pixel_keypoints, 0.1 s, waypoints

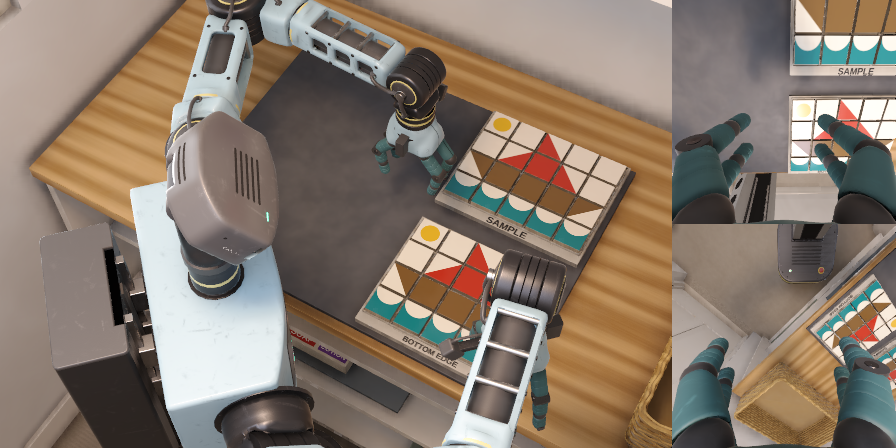R 211 188 1277, 3 55 83, -24 -80 54, 112, tips 19 -66 131, 19 66 131, -19 66 131, -19 -66 131. L 126 -88 1669, 5 55 83, 85 42 -33, 69, tips 18 42 130, 19 -43 131, -19 -43 131, -19 43 131. Base. Camera 1509, -4 -55 -83

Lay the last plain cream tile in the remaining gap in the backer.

R679657500686797500651657500 L560328512582414513533379512t500500500i500500500m500500500r500500500 B500501500
